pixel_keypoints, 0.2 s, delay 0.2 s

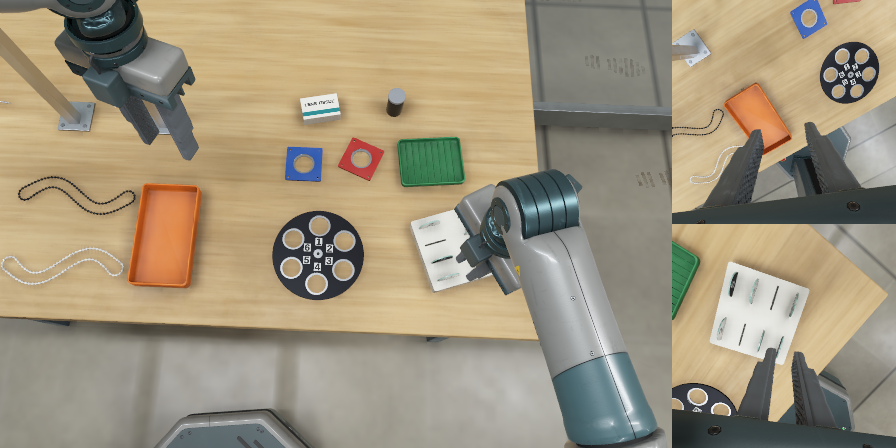R 204 62 785, -1 30 95, 44 86 -27, 20. L -216 -108 666, 2 43 90, 91 36 -20, 50. Camera 882, 1 -30 -96

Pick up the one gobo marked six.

R629511571606525561614559561 L308286513367394507319377506
